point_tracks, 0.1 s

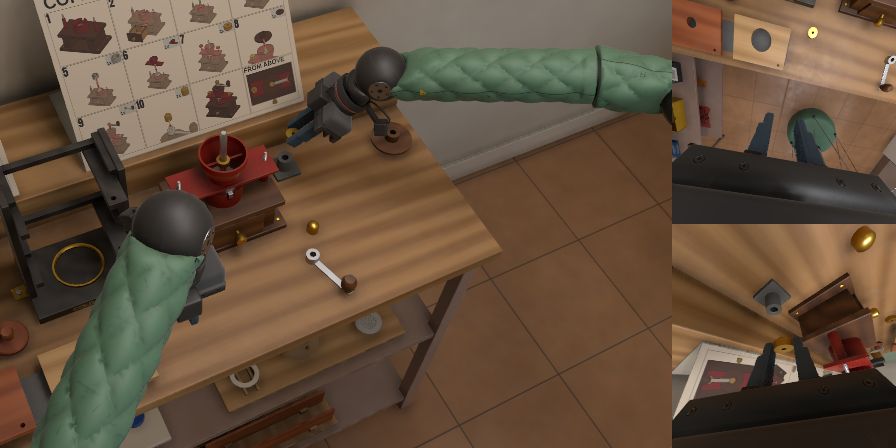R -72 -162 1533, -70 40 59, -1 82 -57, 26. L -205 123 1113, -13 56 82, 87 -33 36, 30. Camera 2065, 12 -56 -82
0: (342.1, 99.0, 1.462)
1: (294.6, 121.8, 1.546)
2: (293.8, 141.6, 1.520)
10: (174.3, 270.4, 1.015)
11: (194.3, 311.8, 1.122)
12: (158.1, 325.9, 1.104)

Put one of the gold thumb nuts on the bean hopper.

0: (334.3, 87.6, 1.427)
1: (283.9, 123.4, 1.494)
2: (289.7, 139.4, 1.476)
10: (174.1, 270.7, 1.015)
11: (194.1, 311.9, 1.122)
12: (157.9, 326.0, 1.104)
